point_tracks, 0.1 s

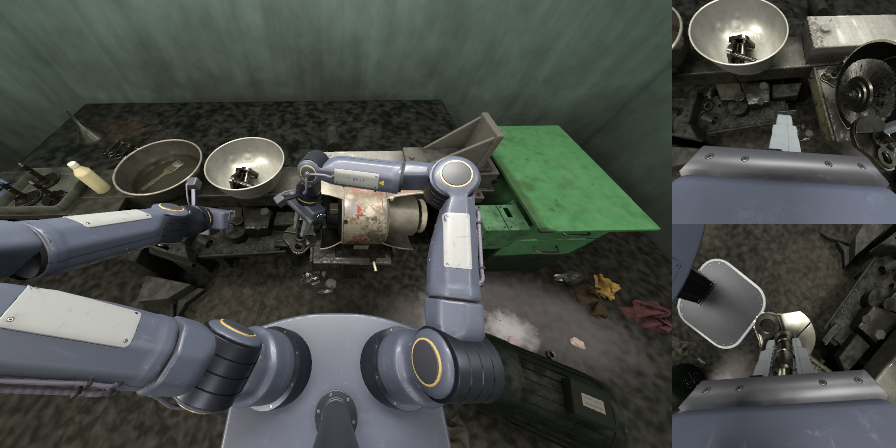R -112 16 705, -26 70 66, -68 -62 39, 23. L -324 -30 686, 12 -13 98, 98 14 -10, 0. Base. Head 0 56. Camera 849, 0 -56 -83
0: (306.0, 198.5, 0.625)
1: (303.8, 232.5, 0.696)
2: (295.2, 223.8, 0.713)
10: (201.5, 217.5, 0.568)
11: (232.3, 213.6, 0.685)
12: (226.2, 212.7, 0.687)
base: (0.000, 0.000, 0.000)
head: (0.001, 0.977)

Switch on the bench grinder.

0: (312.3, 201.2, 0.624)
1: (306.8, 233.2, 0.697)
2: (302.8, 229.2, 0.706)
